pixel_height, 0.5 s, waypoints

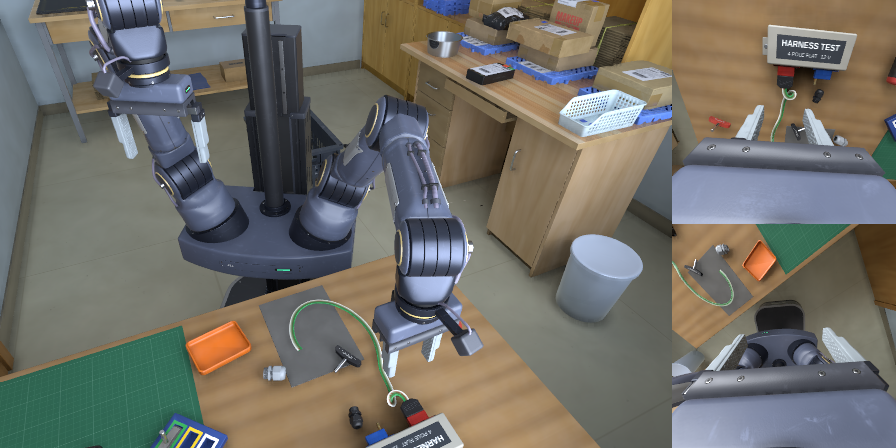R -269 359 630, 0 100 0, -100 0 10, 110. L 114 569 388, 0 100 0, -91 0 -41, 56. Base. Camera 697, 1 63 78, 100 -1 0

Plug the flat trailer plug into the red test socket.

R166151338500500500500 L403341149 B500500500
